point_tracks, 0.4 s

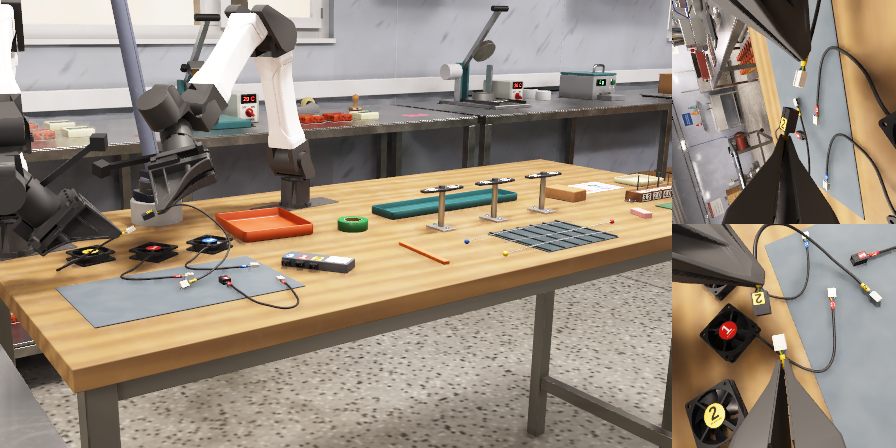R -342 10 1216, 61 64 47, 40 26 -88, 3. L -278 -26 1249, 24 66 -71, 13 71 70, 3. Camera 369, 1 -97 -24
0: (52.0, 177.8, 1.159)
1: (111.6, 227.5, 1.226)
2: (114.0, 231.4, 1.205)
10: (153.6, 160.8, 1.335)
11: (161.6, 211.7, 1.258)
12: (157.5, 201.1, 1.241)

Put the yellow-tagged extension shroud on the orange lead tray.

0: (52.1, 176.7, 1.163)
1: (114.5, 222.9, 1.230)
2: (116.7, 226.4, 1.213)
10: (153.6, 160.8, 1.335)
11: (161.3, 210.9, 1.256)
12: (157.8, 201.8, 1.242)
